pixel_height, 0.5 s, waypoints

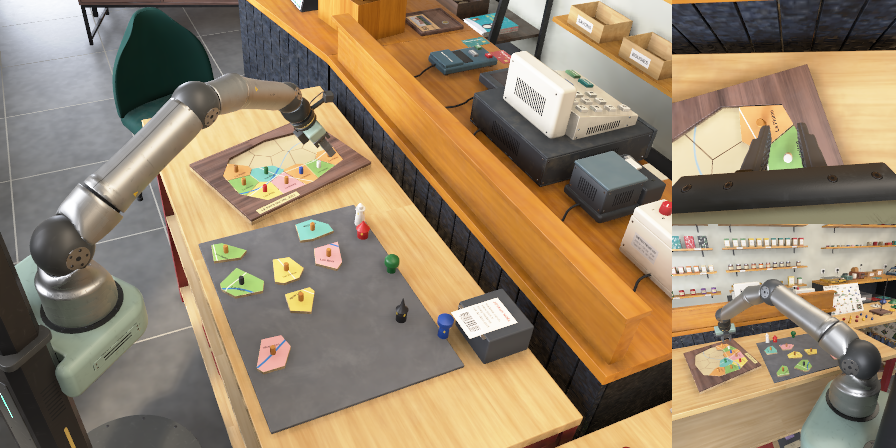R -10 1059 1566, 47 85 24, 46 0 -89, 30. Base. Camera 1134, 1 65 76, 100 -1 0

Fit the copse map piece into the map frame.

R319190081502547492500 B500500500
